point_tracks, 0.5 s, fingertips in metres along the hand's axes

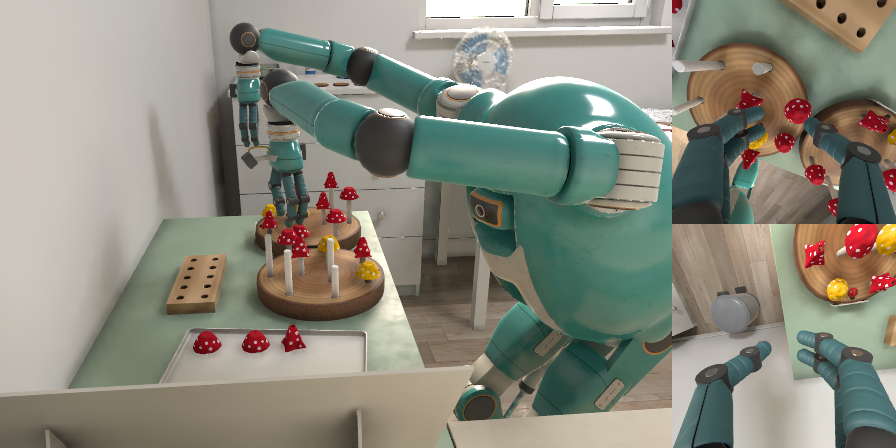R -205 -211 1418, 2 93 37, -3 37 -93, 28, tips 0 -23 146, 12 22 146, -12 22 146. L -94 -20 1106, 2 93 36, -49 -31 82, 43, tips 0 31 146, 12 -29 147, -12 -29 147. Base. Camera 528, -1 -93 -37
0: (248.1, 87.9, 1.374)
1: (253.4, 135.1, 1.440)
2: (250.3, 139.6, 1.396)
3 thumb: (0.000, -0.023, 0.146)
4 index: (0.012, 0.022, 0.146)
5 middle: (-0.012, 0.022, 0.146)
10: (283.2, 151.4, 1.062)
11: (279.5, 207.6, 1.131)
12: (293.3, 217.3, 1.080)
13 thumb: (0.000, 0.031, 0.146)
14 index: (0.012, -0.029, 0.147)
15 middle: (-0.012, -0.029, 0.147)
base: (0.000, 0.000, 0.000)

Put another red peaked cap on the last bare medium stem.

0: (248.1, 87.9, 1.374)
1: (253.4, 135.2, 1.440)
2: (250.2, 139.6, 1.395)
3 thumb: (0.000, -0.024, 0.146)
5 middle: (-0.012, 0.023, 0.147)
10: (285.8, 162.0, 0.952)
11: (292.6, 222.6, 1.025)
12: (284.9, 236.3, 0.966)
14 index: (0.012, -0.030, 0.147)
